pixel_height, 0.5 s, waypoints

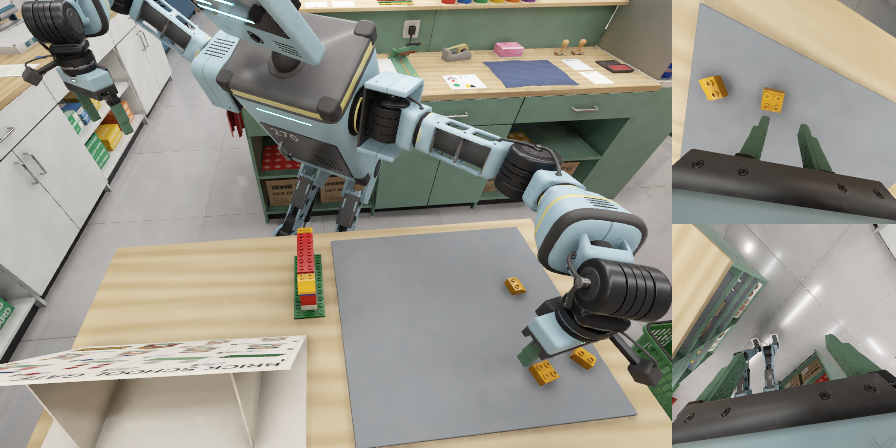R -534 404 702, 0 100 0, -87 0 49, 110. L 346 556 214, -2 100 0, -96 -2 -29, 41. Base. Camera 625, 0 73 68, 100 0 0

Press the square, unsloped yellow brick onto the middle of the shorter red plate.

R109121220 L553362060499498500500 B500500500
